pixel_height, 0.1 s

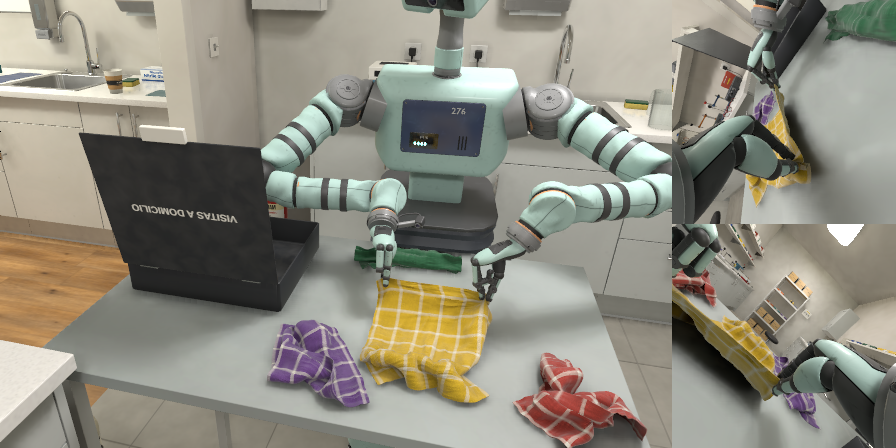R 101 530 855, -3 88 -48, -18 -47 -86, 0, tips 9 35 105, 14 42 105, 5 39 53. L 284 532 812, -5 98 -21, 100 6 6, 0, tips 11 -31 105, 15 -42 105, 5 -38 53. Base. Camera 598, 0 43 90, 100 -1 0

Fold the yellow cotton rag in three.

R385280053499500500500t506517495i502486494m500499500 L482292052499500500500t504482493i503515493m500500500 B500500500
